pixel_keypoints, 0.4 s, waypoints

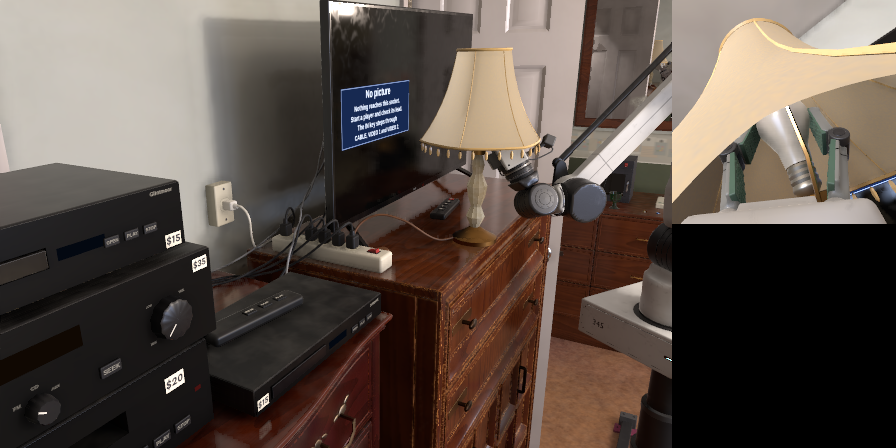R 326 -268 1261, -49 -87 0, 15 -8 99, 55. Base. Camera 1693, -2 -95 -30

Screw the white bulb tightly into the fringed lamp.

R668391498644317495642326504 B500500500
